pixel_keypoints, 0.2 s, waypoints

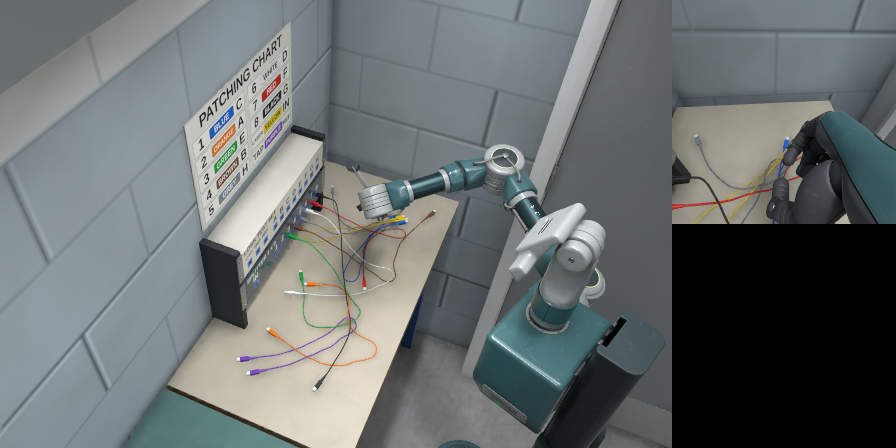R 86 -55 1672, -39 29 87, 74 -46 49, 6, tips 18 32 107, 18 62 108, 6 43 74, -10 40 66, -22 39 59. Base. Camera 1345, 4 -69 -72

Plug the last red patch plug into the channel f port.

R566473488543495493554489493t500499500i500500500m500500500l501500500 B500500500
